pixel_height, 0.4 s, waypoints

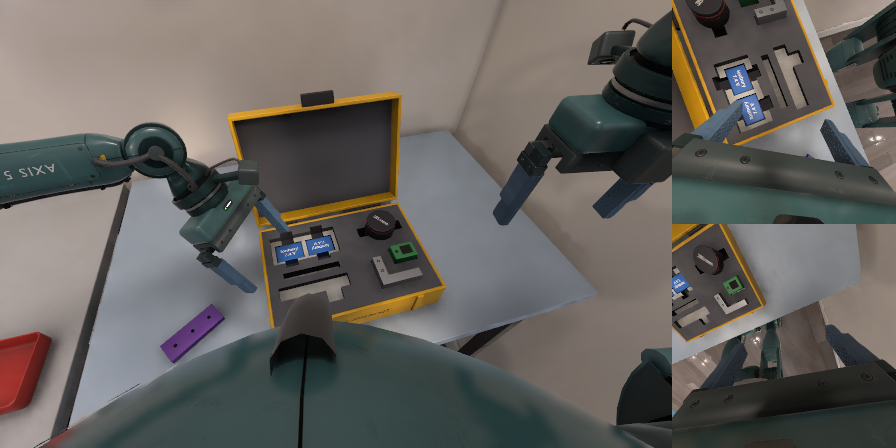R 246 234 216, 1 100 0, 100 -1 8, 110. L -115 388 257, 49 86 -16, -30 0 -95, 110. Base. Head -5 50. Camera 508, 0 77 64, 100 0 0

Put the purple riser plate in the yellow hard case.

R556208273500500500500 L182301079481542466500 B500500500
